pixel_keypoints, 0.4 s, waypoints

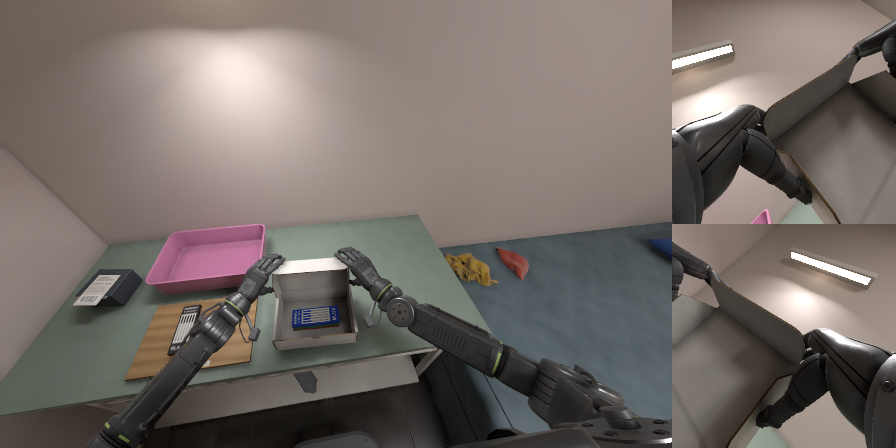R 25 132 667, -53 1 85, -39 -89 -23, 81, tips 11 -11 102, 18 89 104, 3 89 105, -11 90 103, -24 88 86. L -171 147 651, 39 -6 92, -29 94 18, 81, tips 11 11 103, 17 -89 104, 3 -90 105, -10 -90 102, -24 -88 86. Base. Head -9 43. Camera 756, 0 -73 -68

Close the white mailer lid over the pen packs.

R542584518515594496501561478t505505502i500501499m500500500r500500500l500500500 L402605513437609498447567477t504498501i502499500m500500500r500500500l500501500 B500500500
